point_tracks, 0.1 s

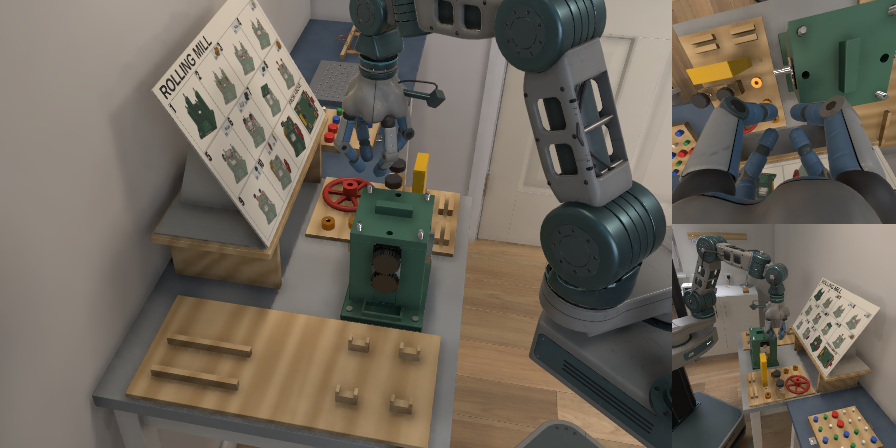R 63 -108 1169, -1 80 60, -93 22 -30, 29, tips 0 -24 157, 24 0 157, 0 24 157, -24 0 157. Base. Camera 849, 0 -77 -63
0: (375.6, 94.2, 1.097)
1: (385.5, 156.3, 1.177)
2: (359.1, 161.8, 1.162)
3: (0.000, -0.024, 0.157)
4: (0.024, 0.000, 0.157)
5: (0.000, 0.024, 0.157)
6: (-0.024, 0.000, 0.157)
base: (0.000, 0.000, 0.000)

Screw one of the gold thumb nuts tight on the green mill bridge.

0: (368.8, 108.6, 1.143)
1: (374.8, 165.2, 1.229)
2: (356.0, 175.7, 1.201)
4: (0.025, 0.000, 0.157)
6: (-0.025, 0.000, 0.158)
